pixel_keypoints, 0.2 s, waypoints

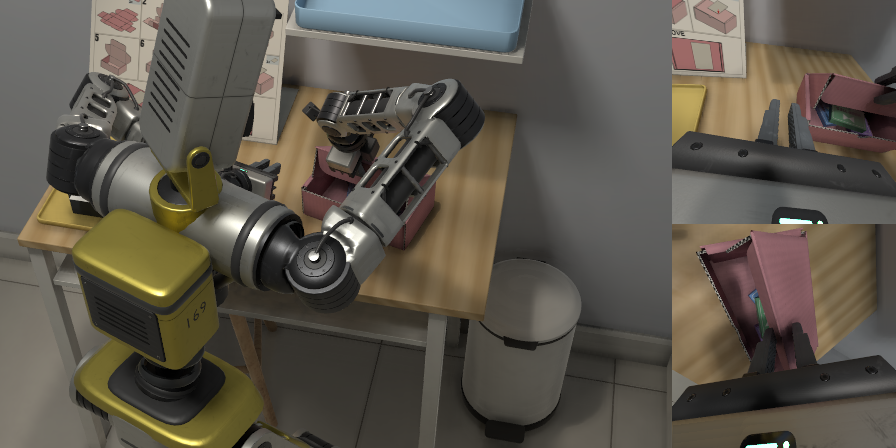R 50 -111 1970, 22 35 91, 41 -88 24, 22. L -124 -106 1986, 43 -30 85, 89 33 -33, 13. Base. Camera 1457, -1 -71 -71

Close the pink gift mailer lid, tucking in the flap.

R506398500520437504527410500 L399438501439416501424408501 B500500500
